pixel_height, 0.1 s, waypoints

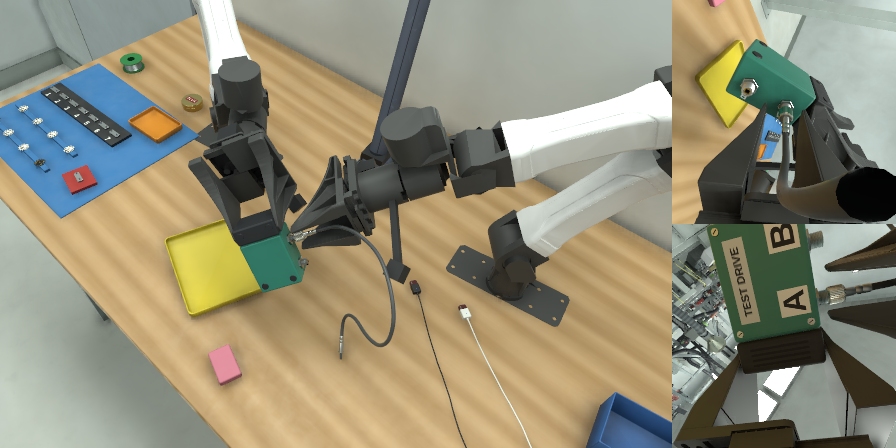R -95 520 424, 7 -3 -100, 92 -39 7, 60. L -34 531 423, -92 39 -6, -39 -92 4, 32. Camera 719, 1 77 64, 100 -2 0

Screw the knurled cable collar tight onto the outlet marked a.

R257228199501500501490 L302232190569472505500
